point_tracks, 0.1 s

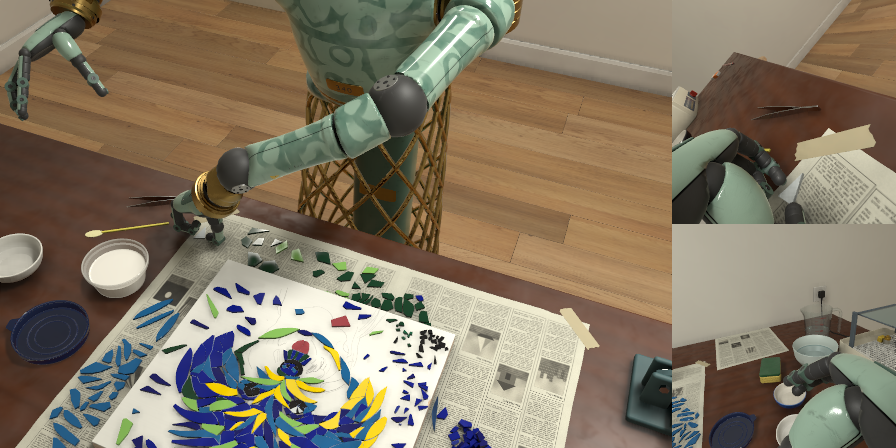R -349 -159 878, 33 94 -2, -91 31 -28, 81, tips 13 -10 103, 18 89 104, 3 90 105. L -202 22 1029, 0 73 69, 88 32 -34, 11, tips 15 -23 91, 15 -56 92, 6 -37 63. Camera 725, 0 -72 -69
0: (30.6, 9.9, 0.881)
1: (100.3, 88.2, 0.892)
2: (19.6, 108.6, 0.864)
3: (0.013, -0.010, 0.103)
4: (0.018, 0.089, 0.104)
5: (0.003, 0.090, 0.105)
10: (188.0, 175.2, 0.947)
11: (208.3, 240.9, 1.024)
12: (191.4, 234.1, 1.034)
13: (0.015, -0.023, 0.091)
14: (0.015, -0.056, 0.092)
15: (0.006, -0.037, 0.063)

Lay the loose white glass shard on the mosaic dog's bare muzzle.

0: (30.4, 10.1, 0.881)
1: (100.2, 88.4, 0.892)
2: (19.4, 108.8, 0.864)
10: (188.1, 175.4, 0.947)
11: (207.6, 240.8, 1.025)
12: (192.3, 234.6, 1.034)
13: (0.015, -0.026, 0.091)
14: (0.014, -0.051, 0.092)
